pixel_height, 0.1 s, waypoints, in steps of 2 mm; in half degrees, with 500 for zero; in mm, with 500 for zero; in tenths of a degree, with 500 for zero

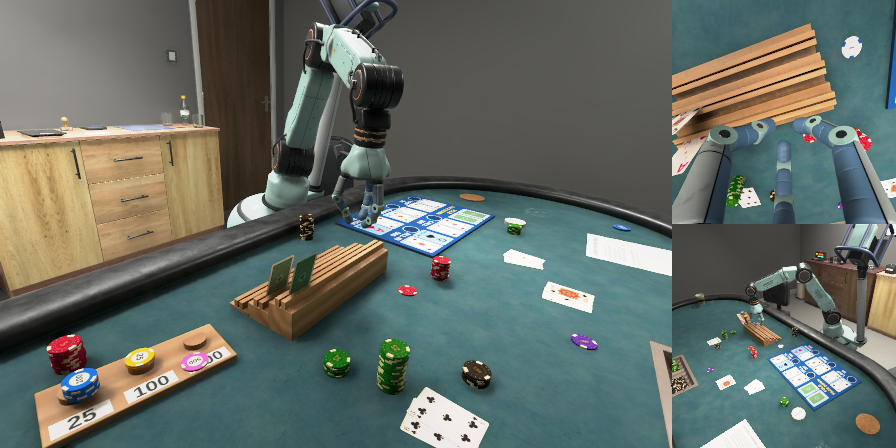R 59 238 679, -5 100 6, 99 4 11, 24, tips 0 -20 147, 17 10 147, -17 10 147. Base. Camera 1148, 2 35 94, 100 -5 0

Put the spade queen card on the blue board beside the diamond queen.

R315226459494554499499i500500500m500500500 B501501500
